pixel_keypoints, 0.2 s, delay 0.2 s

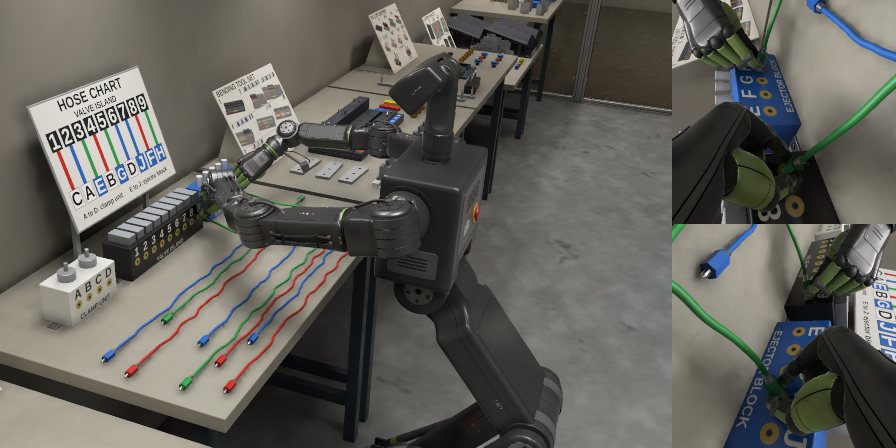R -286 -101 2291, -63 59 51, -37 35 -86, 1, tips 17 36 124, 16 58 125, 7 45 62, -10 43 56, -22 42 51. L -358 -21 2118, -61 59 53, -31 43 -85, 0, tips 11 -37 123, 18 -58 125, 7 -45 62, -10 -43 56, -22 -42 51. Base. Camera 1804, 5 -90 -43

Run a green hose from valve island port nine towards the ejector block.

R426410500403448499401449502t503526489i505474487m500500500r500500499l500500500 L391447500366490500369486500t507473488i503528486m500500501r500500500l501501500 B500500500
